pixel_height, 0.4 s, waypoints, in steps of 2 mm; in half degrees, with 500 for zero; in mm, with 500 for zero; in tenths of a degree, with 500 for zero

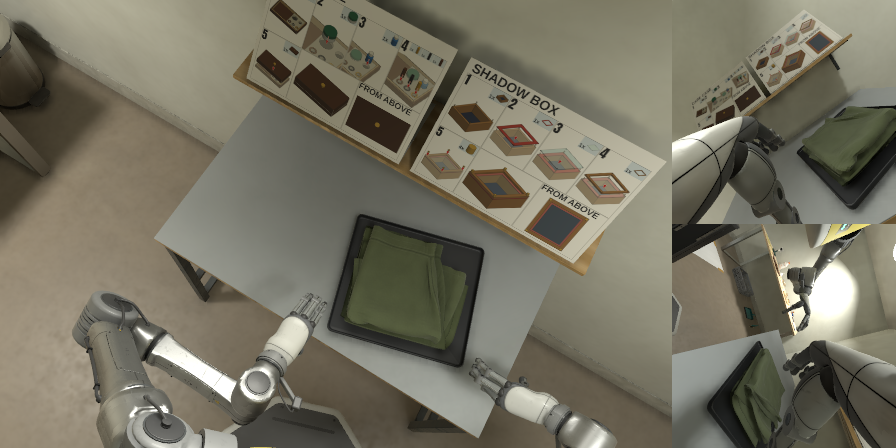R 475 1318 110, -7 79 61, -96 -22 18, 104, tips 9 -10 133, 24 111 135, 7 113 135, -12 114 132. L 38 1320 222, 21 91 37, -45 42 -78, 104, tips 9 10 133, 25 -112 135, 7 -113 136, -12 -113 131. Base. Camera 2322, 7 94 34, 100 -8 0

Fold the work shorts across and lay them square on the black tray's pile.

done
